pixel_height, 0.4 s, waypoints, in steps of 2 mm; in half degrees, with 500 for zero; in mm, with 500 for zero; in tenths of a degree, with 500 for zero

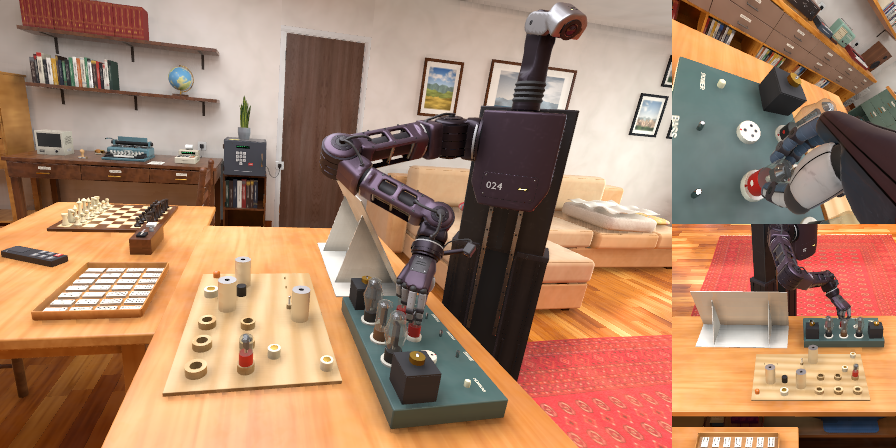R 192 364 645, -1 100 -1, -48 -2 -88, 19, tips 13 22 104, 21 53 106, 6 54 105, -9 36 47, -19 35 43. Base. Camera 1259, 2 28 96, 100 -8 0

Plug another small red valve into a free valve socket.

R416314448500500500517t499492500i500511500m500510500r501498505l501499503 B500500500
